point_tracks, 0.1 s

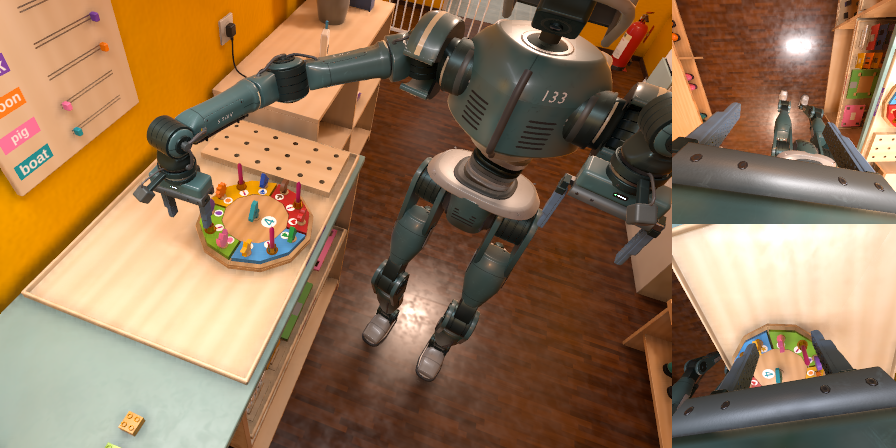R -311 -17 915, -9 65 75, -94 -30 14, 70. L 381 19 666, -10 66 75, -83 -47 31, 110. Base. Camera 911, 10 -66 -75
0: (178.7, 173.2, 0.825)
1: (208.0, 221.4, 0.909)
2: (170.0, 208.7, 0.922)
10: (628.4, 178.5, 0.576)
11: (540.4, 216.1, 0.686)
12: (624.9, 256.3, 0.646)
base: (0.000, 0.000, 0.000)

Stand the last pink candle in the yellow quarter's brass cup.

0: (177.2, 175.0, 0.820)
1: (206.4, 223.4, 0.904)
2: (168.2, 210.6, 0.916)
10: (628.4, 178.4, 0.576)
11: (540.4, 215.9, 0.686)
12: (624.9, 256.1, 0.646)
